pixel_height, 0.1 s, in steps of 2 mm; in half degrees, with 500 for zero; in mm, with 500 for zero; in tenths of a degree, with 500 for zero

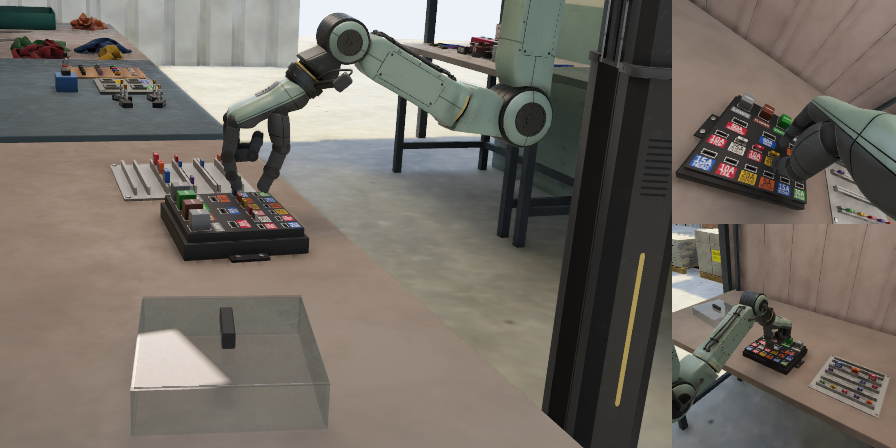R -114 338 1304, -6 100 -4, -98 -7 -18, 9, tips 19 36 149, 21 77 150, 8 51 84, -13 48 77. Base. Camera 1269, 2 29 96, 100 -6 0

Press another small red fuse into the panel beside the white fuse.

R246171466500500500499t500500500i500500500m500499503r500500502 B500500500
